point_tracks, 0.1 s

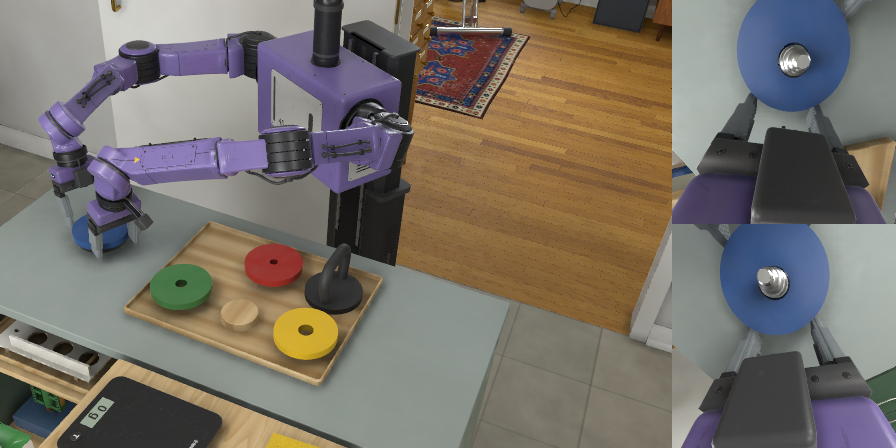R -543 -21 1658, 12 90 42, -75 36 -55, 72. L -462 39 1585, -19 69 70, 75 -36 55, 73. Base. Camera 1040, 6 -80 -60
0: (72.4, 162.4, 1.607)
1: (106.3, 206.3, 1.683)
2: (66.9, 221.0, 1.632)
10: (113.5, 200.9, 1.501)
11: (134.4, 233.2, 1.611)
12: (94.0, 249.9, 1.560)
base: (0.000, 0.000, 0.000)

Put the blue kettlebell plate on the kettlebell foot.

0: (74.2, 163.6, 1.606)
1: (108.2, 207.8, 1.680)
2: (70.0, 222.4, 1.630)
10: (113.9, 199.5, 1.506)
11: (133.2, 231.3, 1.616)
12: (94.4, 247.1, 1.566)
